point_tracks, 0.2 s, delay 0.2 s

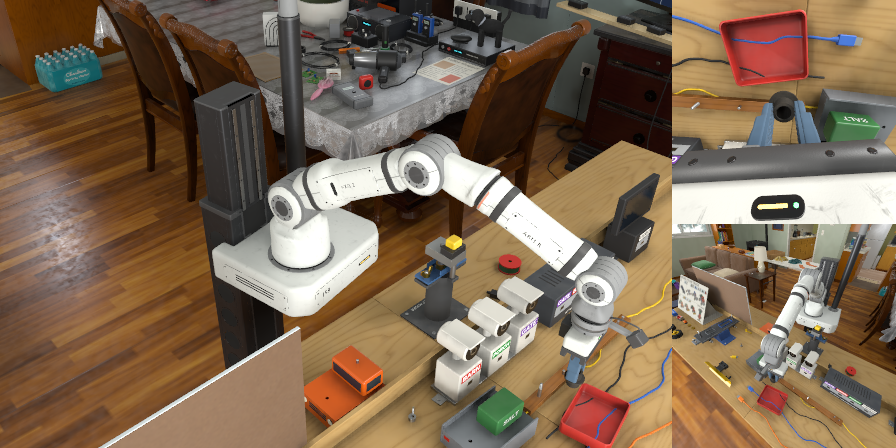R 461 281 1316, 1 81 58, -62 46 -63, 24. Base. Camera 1127, -1 -82 -57
0: (587.9, 323.8, 1.246)
1: (579.4, 362.6, 1.330)
2: (570.2, 376.1, 1.302)
base: (0.000, 0.000, 0.000)

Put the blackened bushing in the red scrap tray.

0: (606.6, 347.0, 1.271)
1: (594.9, 387.5, 1.347)
2: (591.1, 393.8, 1.334)
